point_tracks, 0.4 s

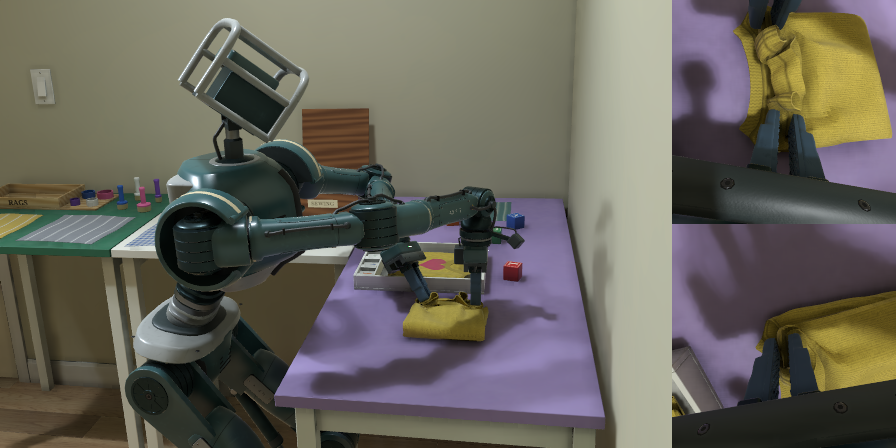R 297 157 1703, 3 97 23, -20 23 -95, 11. L 190 153 1724, 45 86 -23, -50 4 -86, 11. Base. Camera 1497, -5 -95 -31
0: (475.2, 242.4, 1.675)
1: (475.1, 294.7, 1.718)
2: (474.5, 299.3, 1.689)
10: (397.2, 245.7, 1.751)
11: (420.4, 295.1, 1.711)
12: (426.2, 293.4, 1.737)
base: (0.000, 0.000, 0.000)

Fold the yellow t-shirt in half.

0: (475.2, 241.5, 1.675)
1: (475.5, 292.7, 1.724)
2: (474.7, 299.3, 1.683)
10: (397.2, 244.3, 1.750)
11: (419.3, 294.2, 1.706)
12: (427.4, 291.7, 1.743)
